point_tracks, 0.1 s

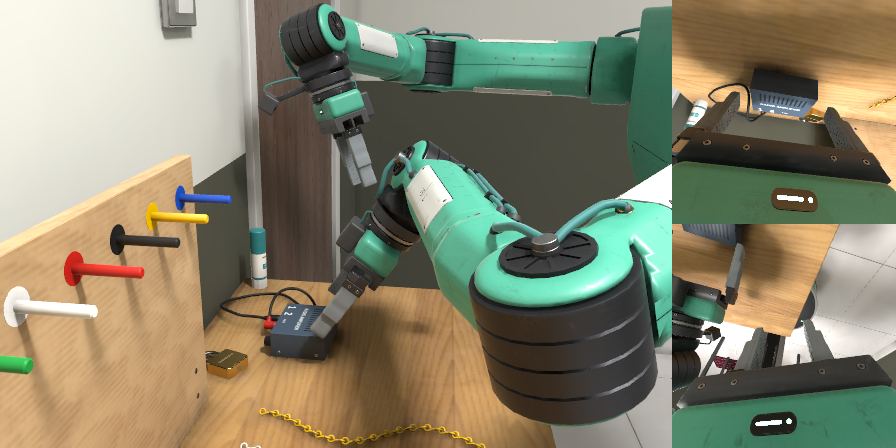R 37 -69 930, 33 92 19, -23 -12 97, 50. L -6 104 824, -56 75 34, -17 30 -94, 110. Camera 406, 0 -95 -30
0: (333.0, 96.1, 0.908)
1: (367.3, 176.8, 0.896)
2: (354.5, 174.6, 0.964)
10: (385.4, 234.4, 0.783)
11: (320.7, 326.9, 0.763)
12: (338.4, 284.7, 0.885)

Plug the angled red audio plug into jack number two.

0: (332.9, 96.1, 0.908)
1: (367.1, 176.8, 0.897)
2: (354.4, 174.7, 0.964)
10: (398.4, 207.1, 0.771)
11: (333.1, 300.5, 0.751)
12: (349.3, 261.2, 0.873)
